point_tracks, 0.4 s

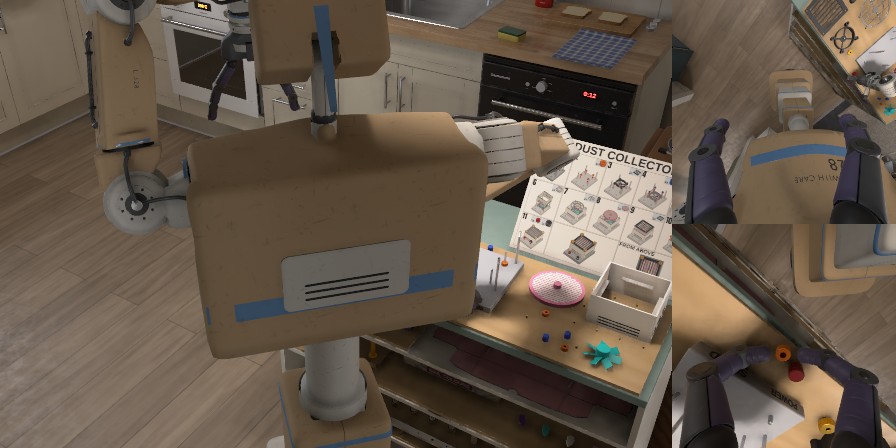R 258 208 1712, 2 83 56, -99 8 -9, 27, tips 0 -22 129, 0 22 130. L -148 -207 1355, 2 83 56, 97 -14 18, 126, tips 0 75 146, 0 -74 147. Base. Camera 1148, -2 -83 -56
0: (452.9, 273.2, 1.644)
1: (459.5, 314.3, 1.714)
2: (439.0, 316.2, 1.710)
3: (0.000, -0.022, 0.129)
4: (0.000, 0.022, 0.130)
10: (246.9, 42.7, 1.288)
11: (292.7, 102.5, 1.368)
12: (211.6, 111.9, 1.342)
13: (0.000, 0.075, 0.146)
14: (0.000, -0.074, 0.147)
base: (0.000, 0.000, 0.000)

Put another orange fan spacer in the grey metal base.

0: (453.0, 274.0, 1.645)
1: (457.4, 315.2, 1.714)
2: (441.4, 316.6, 1.711)
3: (0.000, -0.016, 0.130)
4: (0.000, 0.016, 0.131)
10: (247.0, 42.7, 1.288)
11: (292.7, 102.5, 1.369)
12: (211.7, 111.9, 1.342)
